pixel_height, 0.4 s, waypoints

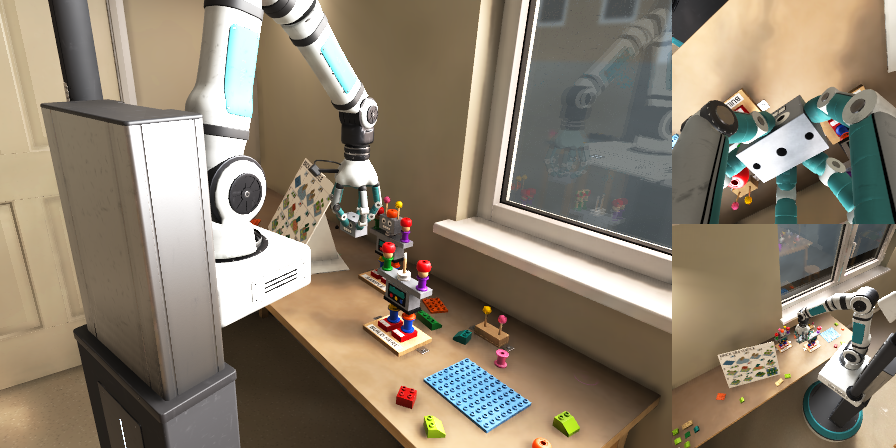R 50 368 1020, -1 100 1, 83 0 56, 32, tips 0 -25 146, 37 -12 146, 11 20 145, -12 20 145, -37 -12 146. Base. Camera 619, 0 35 94, 100 -1 0

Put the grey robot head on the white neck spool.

R406215292499499499485t500522488i471509486m503476490r498475489l529509487 B500500500
